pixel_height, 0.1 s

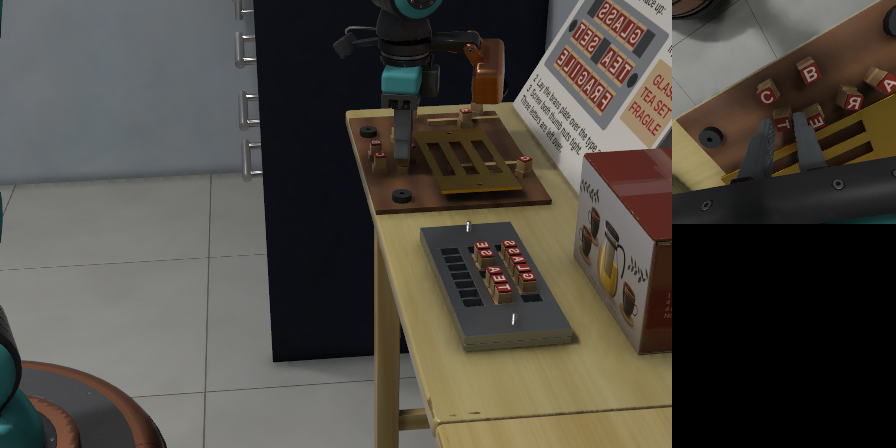R 82 560 1312, 0 100 0, 17 0 98, 21. Camera 606, -1 46 89, 100 2 0

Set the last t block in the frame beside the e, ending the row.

R402151035500500500500
